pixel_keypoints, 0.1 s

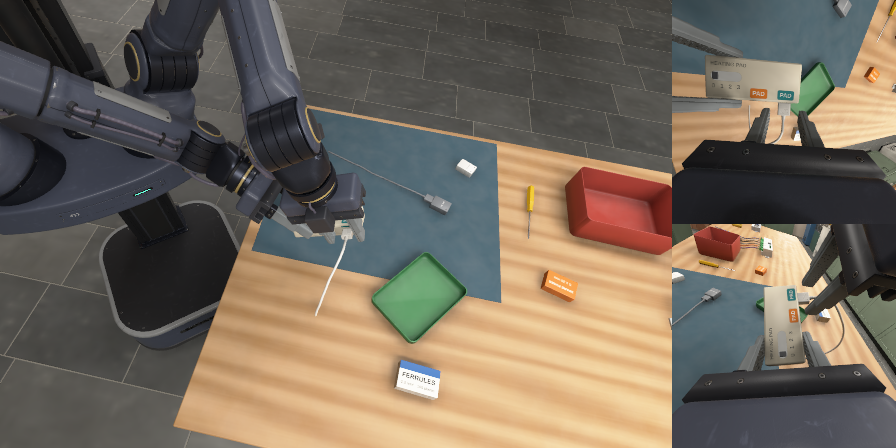R -44 -7 683, 82 54 20, -21 61 -76, 52. L 14 16 622, 34 53 78, 93 -9 -34, 40. Camera 708, 6 -52 -85

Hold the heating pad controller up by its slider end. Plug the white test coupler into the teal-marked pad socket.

R416436499478478493469510504 L478446488524510491489514491
